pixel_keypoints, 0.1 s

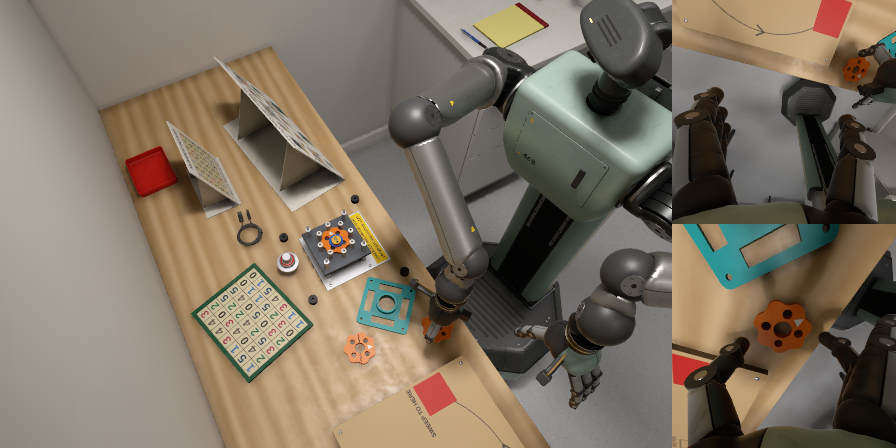R 256 239 1220, 6 49 87, 55 -74 38, 82, tips 0 -51 145, 23 101 131, 0 49 147, -23 102 129. L 403 259 930, 3 51 86, -60 -67 43, 126, tips 0 76 145, 23 -74 147, 0 -74 147, -23 -74 147. Base. Camera 1222, -4 -51 -86

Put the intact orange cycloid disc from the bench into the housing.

R609620508592672506612618508t500500500i500503498m500500500r500500500 L737676500 B500500500
